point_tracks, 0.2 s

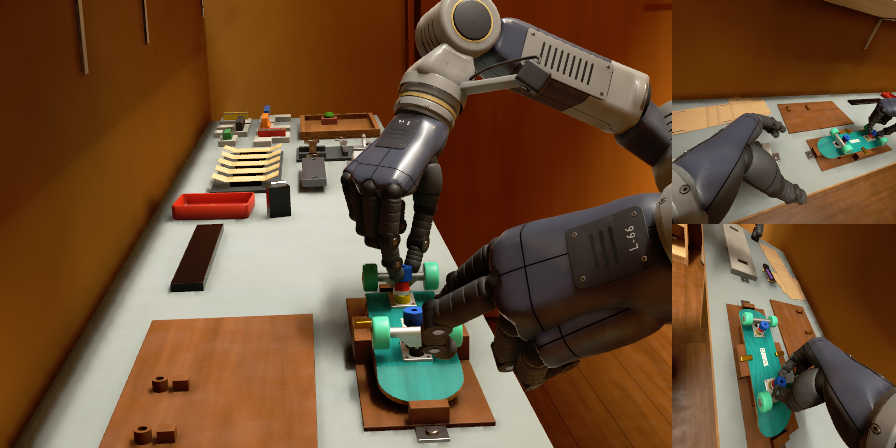R 63 37 904, 3 97 26, -65 22 -73, 4, tips 14 33 124, 16 60 126, 6 44 66, -9 40 58, -21 40 53. L 118 61 575, -1 50 86, 100 -4 3, 92, tips 15 7 124, 24 -100 125, 7 -100 126, -10 -40 66, -22 -39 59. Base. Camera 331, -3 -97 -26
0: (400.6, 136.4, 0.873)
1: (410.2, 259.6, 0.913)
2: (394.8, 266.0, 0.896)
3: (0.014, 0.033, 0.124)
4: (0.016, 0.060, 0.126)
5: (0.006, 0.044, 0.066)
6: (-0.009, 0.040, 0.058)
7: (-0.021, 0.040, 0.053)
10: (576.4, 225.0, 0.471)
11: (624.8, 322.1, 0.577)
12: (438.4, 329.8, 0.573)
13: (0.015, 0.007, 0.124)
14: (0.024, -0.100, 0.125)
15: (0.007, -0.100, 0.126)
16: (-0.010, -0.040, 0.066)
17: (-0.022, -0.039, 0.059)
base: (0.000, 0.000, 0.000)

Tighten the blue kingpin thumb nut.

0: (400.2, 137.1, 0.873)
1: (412.0, 261.9, 0.908)
2: (392.9, 265.0, 0.900)
3: (0.017, 0.046, 0.120)
4: (0.018, 0.047, 0.121)
5: (0.006, 0.044, 0.063)
6: (-0.009, 0.041, 0.057)
7: (-0.021, 0.041, 0.052)
10: (576.0, 225.4, 0.471)
11: (624.7, 322.2, 0.577)
12: (437.6, 330.1, 0.573)
14: (0.024, -0.101, 0.125)
17: (-0.021, -0.039, 0.059)
